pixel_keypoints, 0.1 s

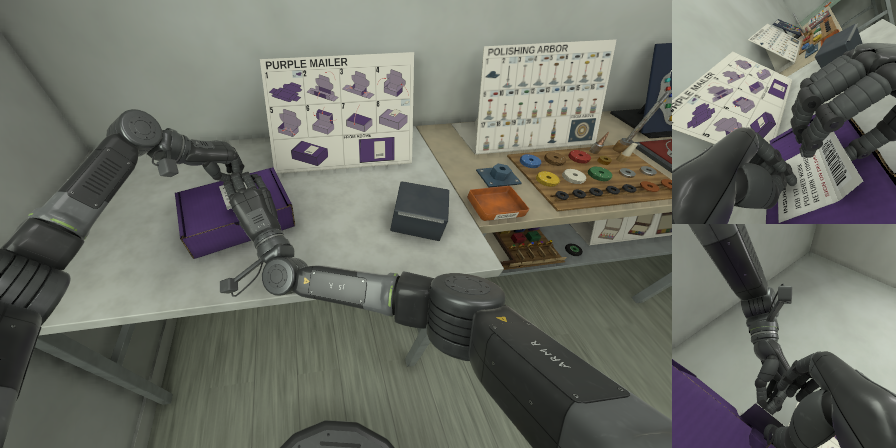R -213 -63 634, -44 -42 80, -23 -80 -55, 43, tips 15 15 125, 21 73 125, 4 72 125, -12 73 122, -27 75 109. L -242 -96 697, 15 58 80, -81 54 -24, 0, tips 13 -56 117, 21 -45 123, 2 -48 123, -13 -51 122, -28 -53 110. Base. Head 3 44. Camera 544, 0 -67 -74

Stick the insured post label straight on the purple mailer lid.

R413488504409475506396435499t500493500i500500500m500500500r500500500l500500500 L375382504395444503403438503t503497499i500505496m502503499l500500500 B500500500
